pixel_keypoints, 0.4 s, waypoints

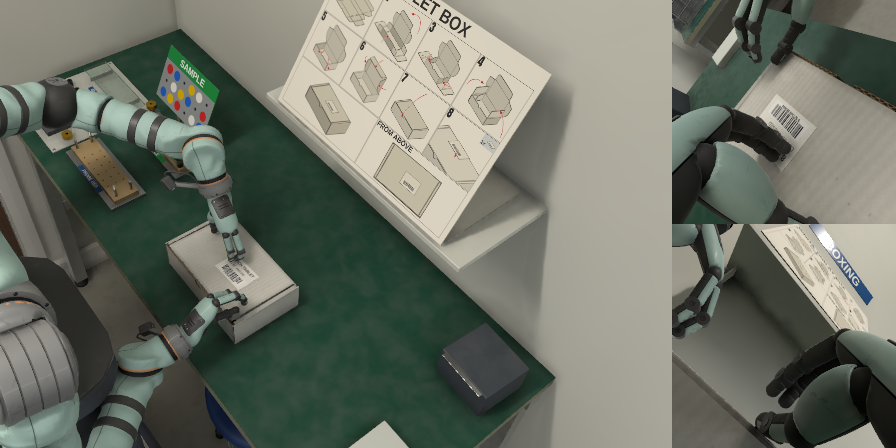R -184 150 1338, 68 -7 73, 43 -77 -47, 14, tips 12 26 104, 18 53 106, 4 53 105. L -222 38 1438, -11 59 80, -56 -70 44, 64, tips 13 1 105, 18 -75 105, 4 -78 105. Base. Camera 1216, 6 -65 -76

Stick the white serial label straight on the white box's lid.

R348636502396633504406606500t501488501i500500500m500500500 L401494489389523491412572490t500500500i500492500m500498500 B500500500
